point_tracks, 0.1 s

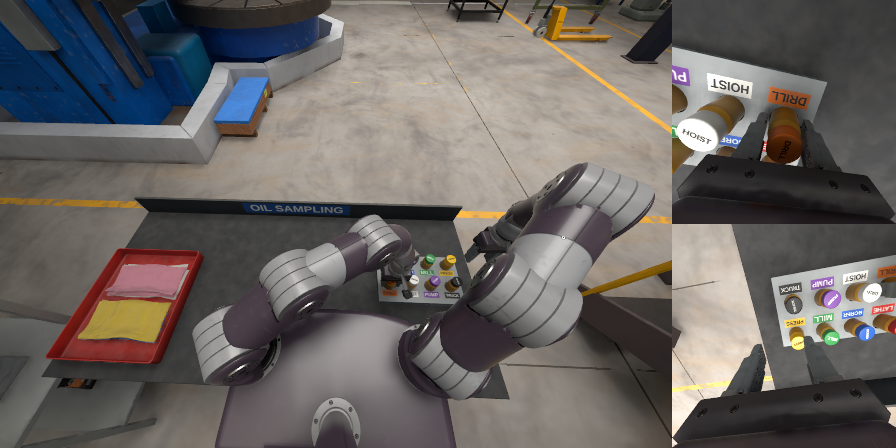R 467 109 734, 1 58 82, -100 -1 1, 54. L 205 220 847, 0 57 82, -100 -1 1, 46. Base. Camera 879, 0 -57 -82
0: (499.1, 237.2, 0.636)
1: (488.9, 256.5, 0.734)
2: (466.1, 256.2, 0.735)
10: (396.3, 268.4, 0.748)
11: (380.5, 281.1, 0.847)
12: (398.0, 281.3, 0.846)
base: (0.000, 0.000, 0.000)

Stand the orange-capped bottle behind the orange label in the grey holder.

10: (396.3, 268.4, 0.748)
11: (379.2, 281.0, 0.847)
12: (399.3, 281.2, 0.846)
